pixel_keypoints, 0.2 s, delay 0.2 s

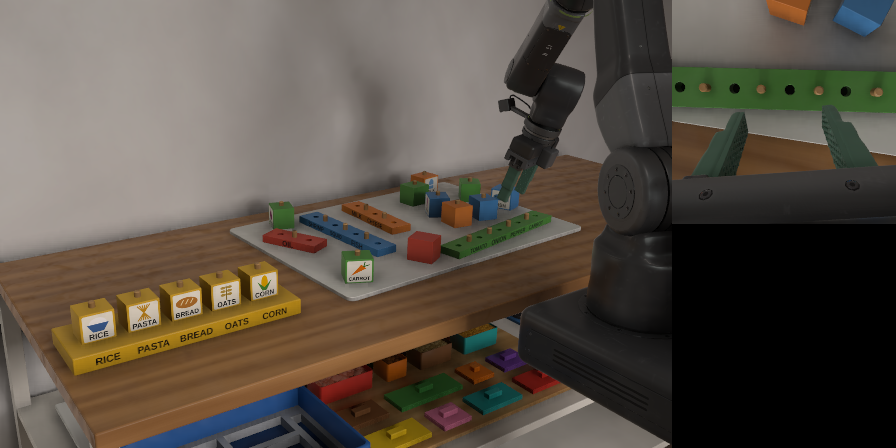R 346 -65 1496, -26 81 52, 64 -25 72, 60. Base. Camera 541, 1 -94 -33

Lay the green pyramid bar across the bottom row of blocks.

R688365520670460501668443512 B500500500
